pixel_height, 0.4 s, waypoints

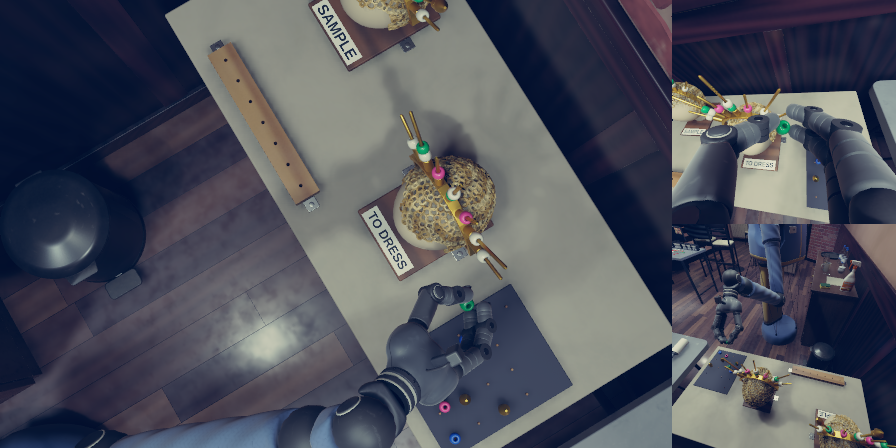R 172 1190 -6, 57 61 55, 55 21 -81, 9, tips 0 -17 177, 15 12 177, -15 17 178. Base. Camera 1520, -1 100 9, 100 1 0

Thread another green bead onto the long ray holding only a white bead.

R466301347503492500491t500503499i500499500m500494498 B500500500
